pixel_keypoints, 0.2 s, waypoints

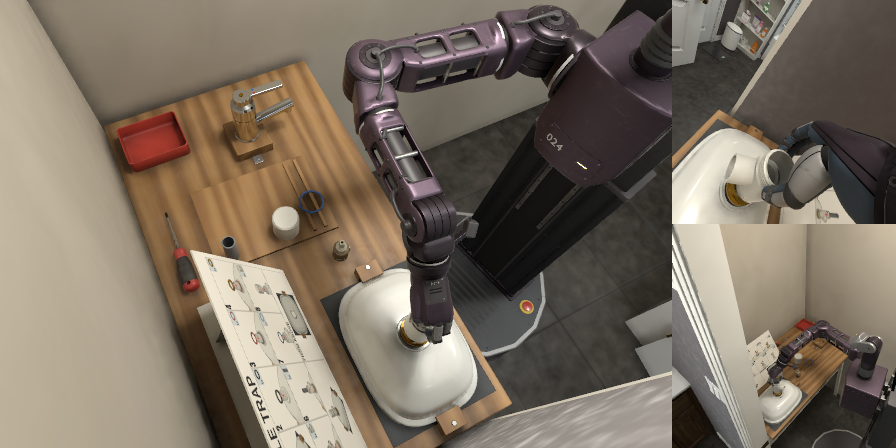R 154 153 834, -7 44 89, 22 88 -42, 42, tips 14 12 105, 20 66 105, 5 66 105, -8 36 47, -18 35 43. Camera 1021, 6 -44 -90

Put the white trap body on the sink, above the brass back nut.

R609602507585616502593656510t501524495i499488498m500488497r500499500l501499501
